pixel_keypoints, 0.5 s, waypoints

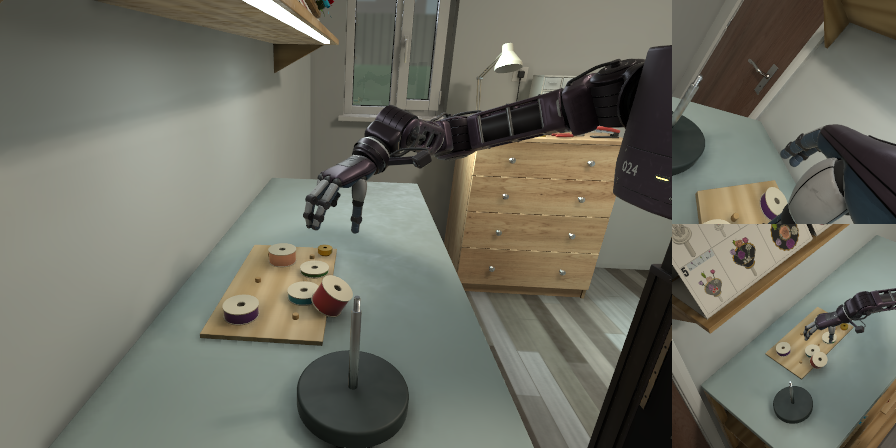R -1 1 630, -23 97 12, -74 -9 -67, 76, tips 13 -5 105, 20 83 105, 6 83 105, -8 34 55, -18 33 50. Base. Camera 397, 2 -93 -37

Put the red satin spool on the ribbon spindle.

R514496571516597563476599575t500500500i500501500l500500500 B500500500
